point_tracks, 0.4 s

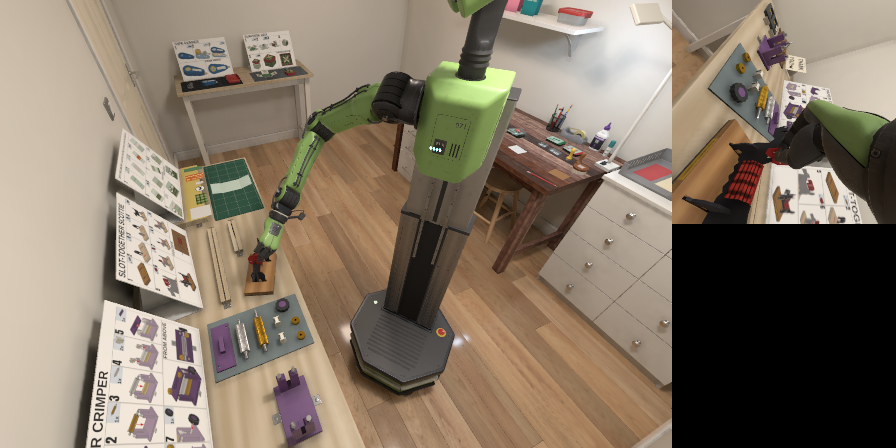R -258 112 1055, -61 67 42, 11 60 -79, 0, tips 16 40 124, 16 53 125, 6 45 63, -10 43 56. Base. Camera 940, 0 -73 -69
0: (277.6, 232.7, 1.005)
1: (258.9, 254.1, 1.063)
2: (258.4, 258.1, 1.048)
3: (0.016, 0.040, 0.124)
4: (0.016, 0.053, 0.125)
5: (0.006, 0.045, 0.063)
6: (-0.010, 0.043, 0.056)
base: (0.000, 0.000, 0.000)

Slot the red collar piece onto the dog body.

0: (278.7, 235.6, 1.015)
1: (259.7, 256.5, 1.073)
2: (259.1, 260.5, 1.057)
3: (0.019, 0.051, 0.120)
4: (0.018, 0.044, 0.122)
6: (-0.010, 0.042, 0.056)
